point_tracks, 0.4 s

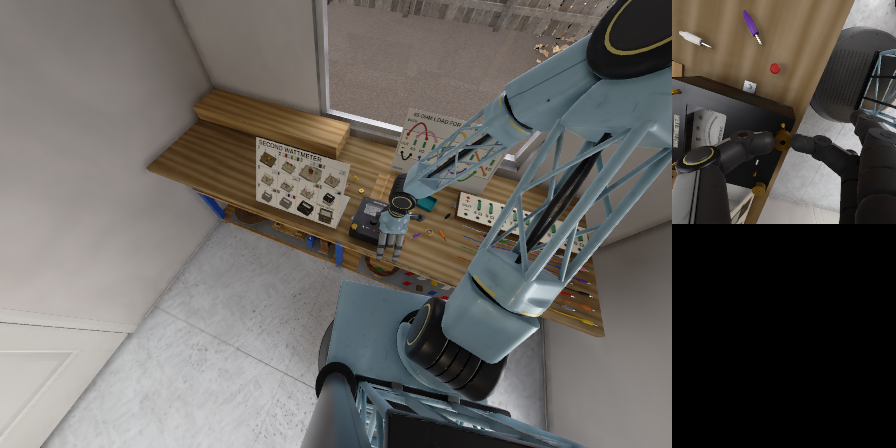R 203 43 895, 1 49 87, -10 87 -49, 18, tips 0 -23 158, 30 95 176, 0 18 160, -30 97 176. Base. Camera 1663, 0 -49 -87
0: (392.3, 218.6, 0.791)
1: (385.7, 229.6, 0.905)
2: (385.8, 238.1, 0.886)
3: (0.000, -0.023, 0.158)
4: (0.030, 0.095, 0.176)
5: (0.000, 0.018, 0.160)
6: (-0.030, 0.097, 0.176)
base: (0.000, 0.000, 0.000)

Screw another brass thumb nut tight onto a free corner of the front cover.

0: (391.1, 219.3, 0.795)
1: (384.4, 231.8, 0.905)
2: (384.6, 237.0, 0.894)
3: (0.000, -0.019, 0.156)
4: (0.030, 0.095, 0.177)
5: (0.000, 0.010, 0.157)
base: (0.000, 0.000, 0.001)
